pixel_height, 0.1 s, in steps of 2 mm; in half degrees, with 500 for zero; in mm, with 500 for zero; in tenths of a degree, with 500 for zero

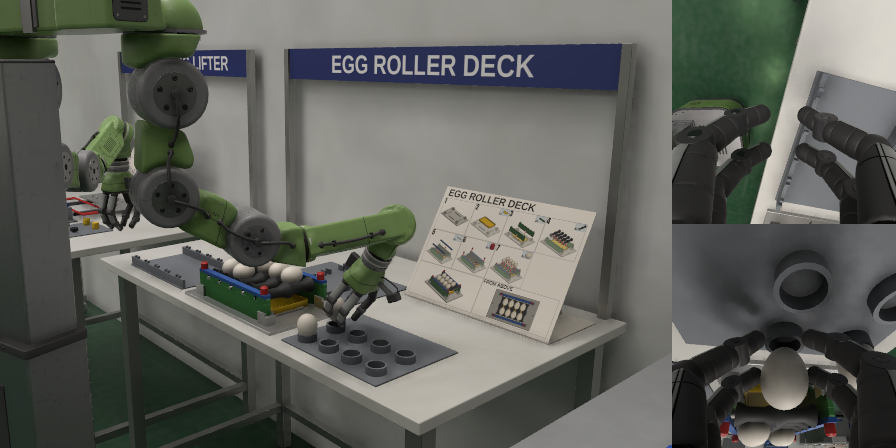R 17 536 1436, -41 86 31, -61 0 -79, 29, tips 18 -22 145, 18 23 145, -18 27 146, -18 -27 146. L -595 445 1897, 0 100 0, 59 0 81, 22, tips 18 18 147, 18 -19 147, -18 -19 147, -18 19 146. Base. Camera 1434, 0 23 97, 100 0 0

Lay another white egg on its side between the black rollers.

R341298465500499499481t500508497i500489496m500484496r500517495 L120223494500500500499t500500500i500500500m500500500r500500500 B500500500
